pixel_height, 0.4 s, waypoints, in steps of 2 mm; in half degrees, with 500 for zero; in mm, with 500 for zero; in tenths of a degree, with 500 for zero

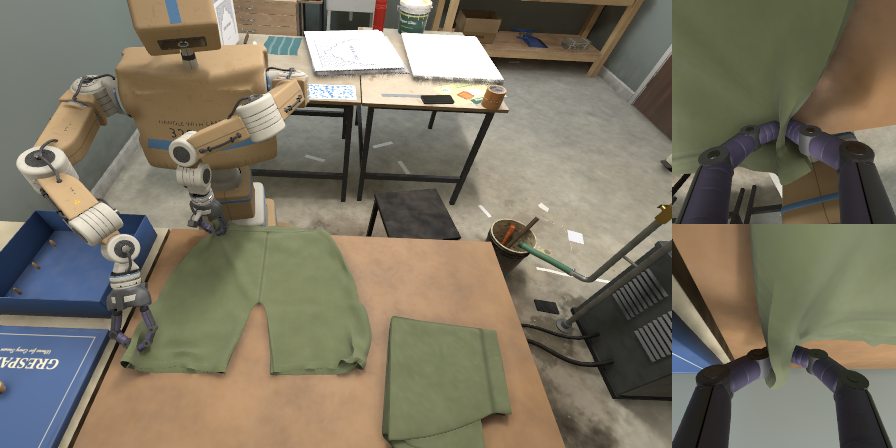R -435 793 290, 14 71 -69, 99 -5 14, 0, tips 0 -8 144, 0 8 143. L -345 815 660, 0 100 0, -99 0 16, 0, tips 0 8 143, 0 -8 143. Base. Camera 1630, 3 75 66, 100 -4 0

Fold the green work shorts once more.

R137344424499499498500t500522488i500470482 L215230411500502500500t500480489i500530482 B500500500
